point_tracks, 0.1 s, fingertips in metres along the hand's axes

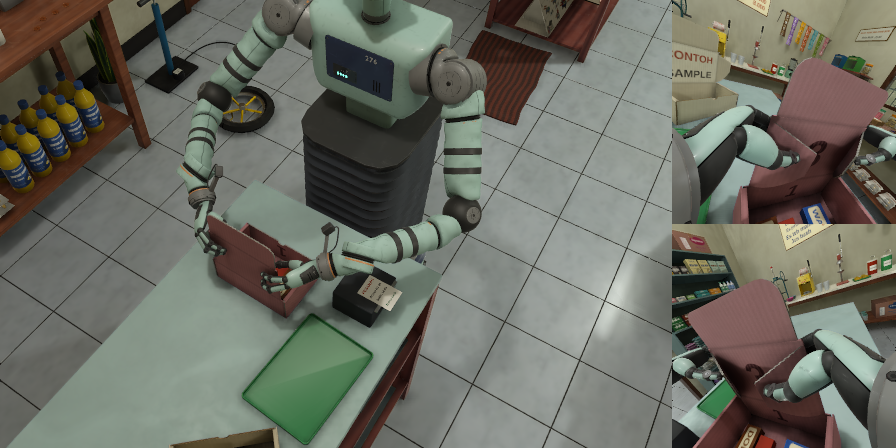R -252 46 1463, 76 65 3, -53 64 -56, 31, tips 12 16 105, 18 59 106, 3 59 105. L -146 103 1424, -80 -14 59, 52 -65 55, 24, tips 12 -28 105, 17 -60 106, 3 -69 105. Base. Camera 2180, 2 -59 -80
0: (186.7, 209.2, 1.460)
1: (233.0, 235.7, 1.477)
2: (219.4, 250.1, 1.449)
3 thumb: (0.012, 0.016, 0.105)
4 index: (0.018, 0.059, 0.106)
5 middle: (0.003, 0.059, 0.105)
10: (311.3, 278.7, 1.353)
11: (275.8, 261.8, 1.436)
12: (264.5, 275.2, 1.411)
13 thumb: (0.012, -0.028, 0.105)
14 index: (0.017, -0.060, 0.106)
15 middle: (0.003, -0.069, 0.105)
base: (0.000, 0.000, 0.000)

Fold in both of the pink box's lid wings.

0: (186.1, 211.2, 1.459)
1: (229.5, 240.6, 1.468)
2: (223.2, 247.5, 1.456)
3 thumb: (0.014, 0.037, 0.100)
4 index: (0.018, 0.048, 0.102)
5 middle: (0.003, 0.055, 0.104)
10: (309.7, 280.7, 1.353)
11: (273.4, 263.2, 1.433)
12: (263.9, 274.9, 1.414)
13 thumb: (0.012, -0.031, 0.104)
14 index: (0.018, -0.057, 0.105)
15 middle: (0.003, -0.062, 0.106)
